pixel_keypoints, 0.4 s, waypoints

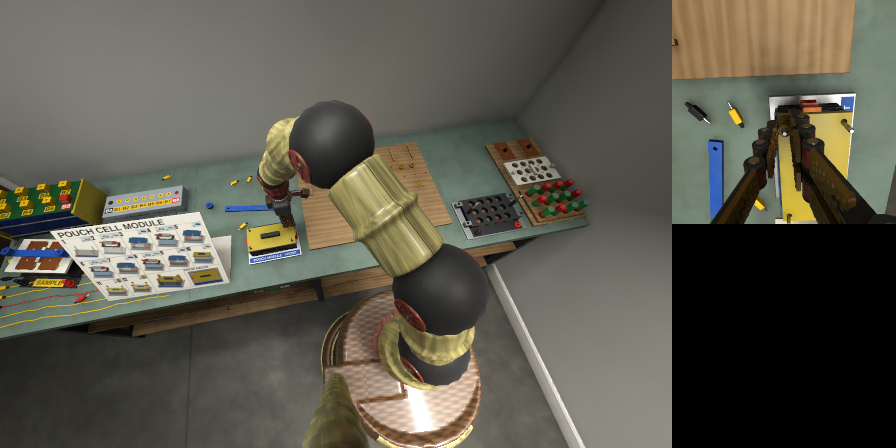R -177 -12 959, -1 45 89, 21 87 -44, 12. Camera 942, 0 -45 -89

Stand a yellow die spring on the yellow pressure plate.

R446469501451486504452502497
